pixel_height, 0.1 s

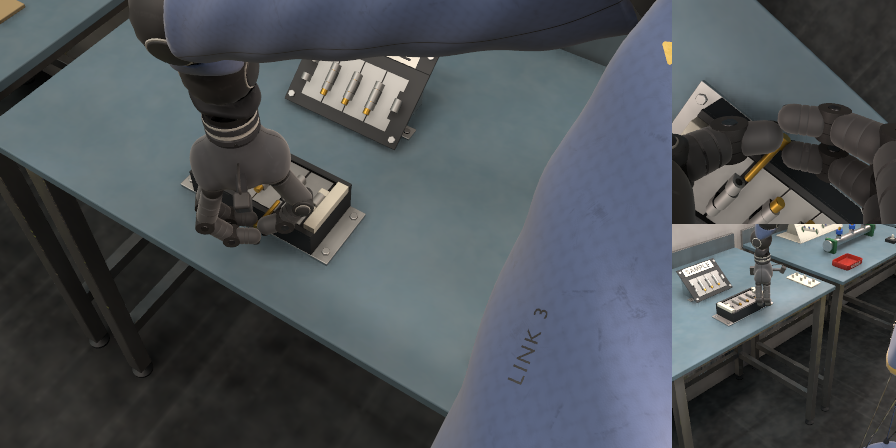R -90 722 517, 7 100 -4, -99 7 -8, 0, tips 0 -12 158, 15 5 158, -15 10 160. Camera 776, 1 81 59, 100 -1 0

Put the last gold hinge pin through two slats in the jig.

R259230054501501500500t500503498i500501500m500495498
